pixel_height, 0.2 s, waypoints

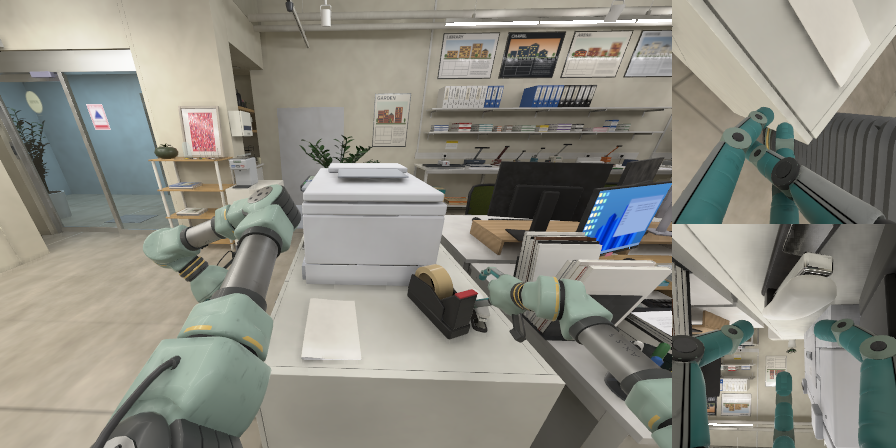R 428 421 528, 7 58 81, -84 -41 36, 64, tips 0 -40 147, 35 20 147, -34 20 147. L -242 430 465, 61 79 1, 78 -61 -13, 26, tips 0 -34 130, 13 -13 155, -10 -5 154. Camera 511, 0 37 93, 100 0 0

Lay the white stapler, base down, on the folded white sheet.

R481297067500500500501t500500500i500500500m500501500 L244310082500500500501t500501500i500500500m494497501
